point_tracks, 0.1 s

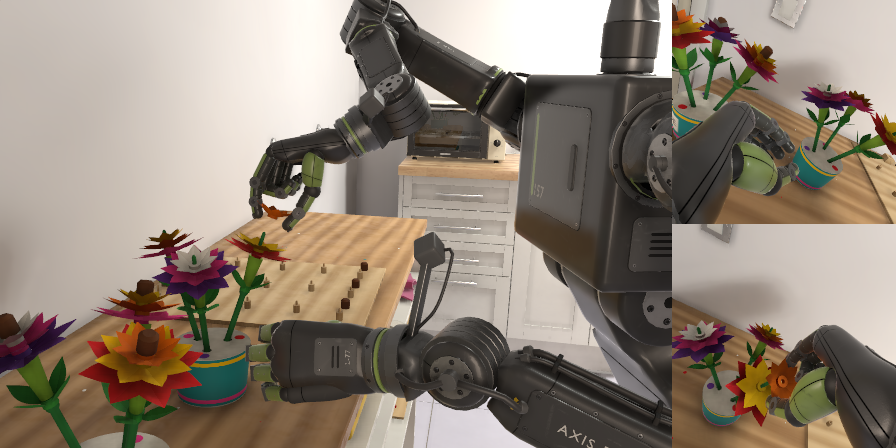R -83 -12 840, -36 93 3, -92 -36 16, 17, tips 15 24 125, 15 67 125, 6 43 73, -9 41 64, -21 39 58. L -56 131 691, -36 19 91, 93 10 35, 11, tips 15 -34 124, 21 -60 125, 4 -60 125, -12 -60 122, -28 -62 109. Base. Camera 419, 1 -97 -23
0: (304.5, 128.8, 0.836)
1: (284.7, 218.5, 0.837)
2: (259.8, 208.7, 0.843)
3: (0.015, 0.024, 0.125)
4: (0.015, 0.067, 0.125)
5: (0.006, 0.043, 0.073)
6: (-0.009, 0.041, 0.064)
7: (-0.021, 0.039, 0.058)
10: (321.4, 341.1, 0.582)
11: (297.1, 343.1, 0.697)
12: (269.8, 342.3, 0.686)
13: (0.015, -0.034, 0.124)
14: (0.021, -0.060, 0.125)
15: (0.004, -0.060, 0.125)
16: (-0.012, -0.060, 0.122)
17: (-0.028, -0.062, 0.109)
base: (0.000, 0.000, 0.000)

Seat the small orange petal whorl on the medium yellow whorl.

0: (300.7, 135.0, 0.834)
1: (279.9, 224.7, 0.833)
2: (255.1, 214.7, 0.838)
3: (0.015, 0.023, 0.125)
10: (321.4, 340.6, 0.582)
11: (297.1, 342.9, 0.697)
12: (269.9, 342.0, 0.686)
14: (0.021, -0.059, 0.126)
16: (-0.013, -0.060, 0.122)
